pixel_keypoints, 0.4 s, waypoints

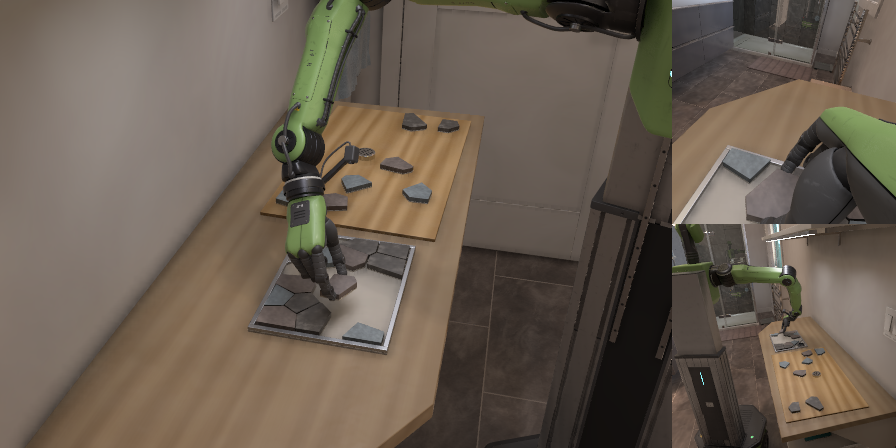R -1 90 1122, 38 84 38, -28 50 -82, 30, tips 15 16 124, 15 76 125, 6 45 63, -10 43 56. Base. Camera 732, 1 -85 -53

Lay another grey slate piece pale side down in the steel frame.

R468486501502574496495593507t501518497i502483497m500500500r500500500 B500500549
